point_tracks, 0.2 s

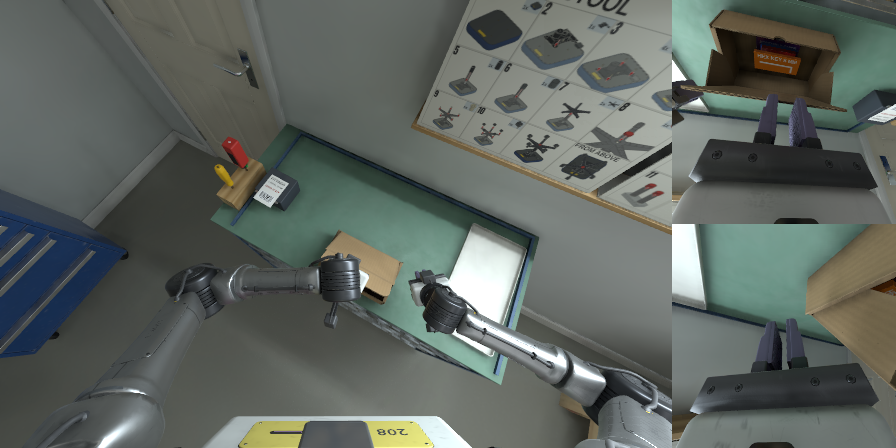R 253 157 711, 6 -21 98, -96 24 11, 10. L 31 127 621, 13 14 98, -87 -46 18, 18. Base. Head 0 69. Camera 853, 0 -36 -93
0: (434.9, 297.5, 0.593)
1: (426.2, 275.6, 0.709)
2: (415.9, 277.7, 0.712)
10: (342.4, 276.1, 0.503)
11: (340.5, 268.9, 0.624)
12: (353.6, 276.2, 0.617)
base: (0.000, 0.000, 0.000)
head: (-0.002, 1.201)

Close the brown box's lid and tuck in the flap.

0: (431.4, 270.5, 0.612)
1: (419.6, 258.9, 0.732)
2: (410.8, 263.5, 0.732)
10: (342.2, 276.0, 0.504)
11: (340.3, 268.8, 0.625)
12: (353.4, 276.1, 0.618)
